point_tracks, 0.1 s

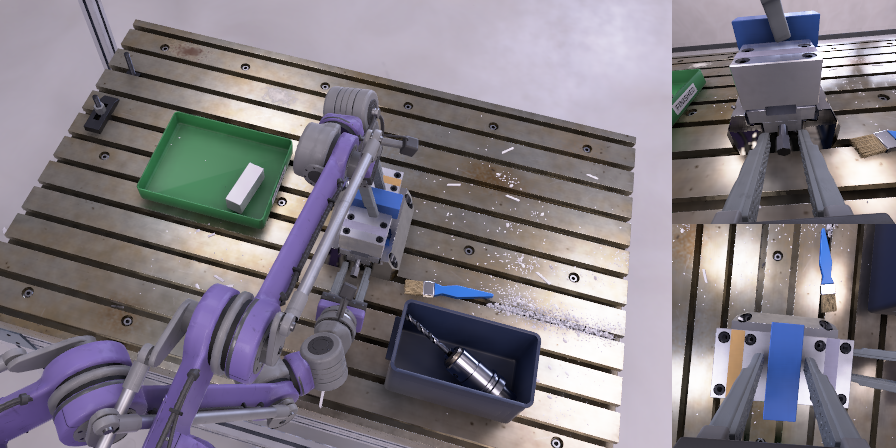R 74 -47 1205, 21 54 81, -26 83 -49, 46. L 37 90 1234, 23 -54 81, 96 24 -11, 32. Camera 1168, 4 -49 -87
0: (363.8, 156.9, 1.107)
1: (379.6, 183.3, 1.221)
2: (371.2, 212.4, 1.188)
10: (340.1, 312.1, 1.137)
11: (367.8, 274.0, 1.231)
12: (341.3, 267.1, 1.237)

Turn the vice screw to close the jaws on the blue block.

0: (363.9, 157.0, 1.107)
1: (379.6, 183.3, 1.221)
2: (371.3, 212.5, 1.189)
10: (339.9, 312.2, 1.138)
11: (368.0, 274.2, 1.231)
12: (340.5, 267.1, 1.238)
